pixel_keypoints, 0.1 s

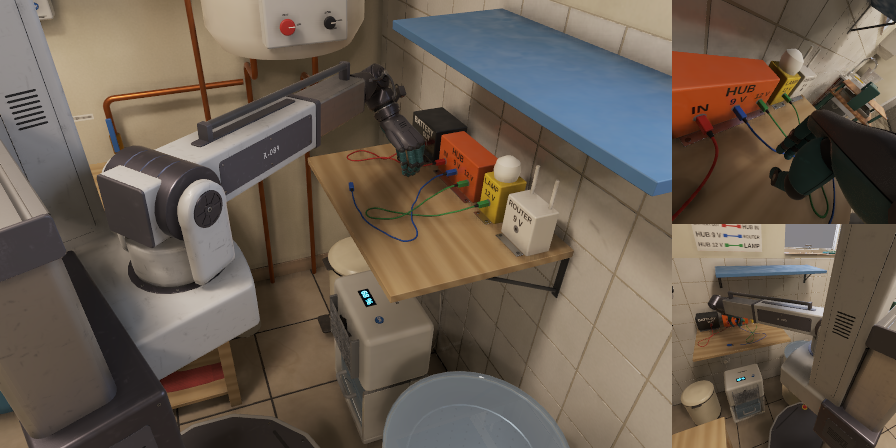R 188 -147 1305, 10 77 63, 65 43 -63, 21, tips 15 30 122, 21 65 123, 4 66 123, -12 66 120, -28 67 108. Base. Camera 722, -2 -81 -58

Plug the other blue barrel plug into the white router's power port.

R561351497552409498569416501t500500500i500501500m500500500r500500500l500500500 B500500500
